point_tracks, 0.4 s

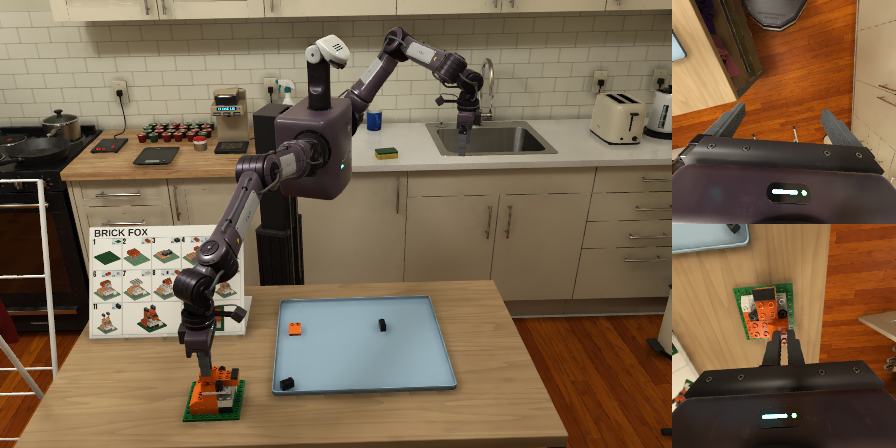R -284 316 1314, 2 90 44, 3 44 -90, 8. L 412 -250 1927, 1 89 45, 30 -43 85, 110. Base. Camera 993, -2 -90 -44
0: (198.7, 322.1, 1.261)
1: (206.3, 363.0, 1.327)
2: (204.2, 371.5, 1.301)
10: (466.3, 108.6, 1.873)
11: (465.6, 138.9, 1.982)
12: (460.6, 151.9, 1.872)
base: (0.000, 0.000, 0.000)

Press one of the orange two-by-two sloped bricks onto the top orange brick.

0: (199.5, 323.1, 1.263)
1: (206.8, 365.1, 1.325)
2: (205.2, 371.1, 1.307)
